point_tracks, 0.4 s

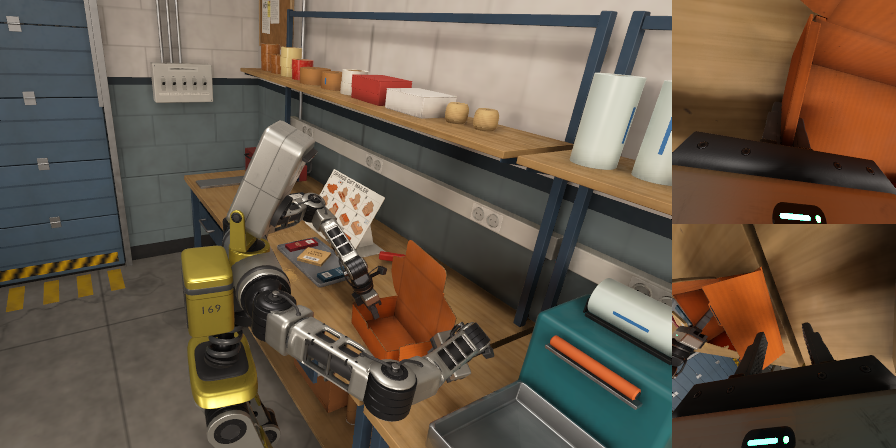R 256 377 1149, -24 57 79, 27 82 -51, 50. L 130 303 1480, 32 79 52, 37 40 -84, 9. Base. Camera 890, 7 -91 -41
0: (453.4, 351.5, 1.054)
1: (427.5, 354.1, 1.166)
2: (437.8, 380.2, 1.131)
10: (363.3, 287.2, 1.418)
11: (375.4, 315.2, 1.467)
12: (371.6, 310.3, 1.492)
base: (0.000, 0.000, 0.000)

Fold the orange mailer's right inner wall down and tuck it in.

0: (445.7, 342.2, 1.091)
1: (420.6, 344.2, 1.206)
2: (431.9, 372.9, 1.165)
10: (363.1, 288.5, 1.419)
11: (375.0, 315.4, 1.473)
12: (372.4, 312.0, 1.490)
